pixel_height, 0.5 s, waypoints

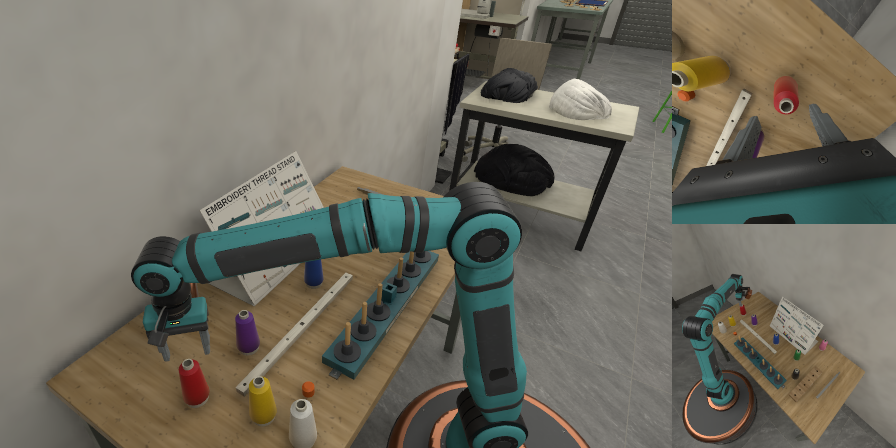R -299 727 598, 1 100 0, -98 1 -22, 68. Base. Camera 883, 0 57 82, 100 -1 0

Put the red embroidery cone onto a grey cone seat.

R190374082501501501500 B500500500
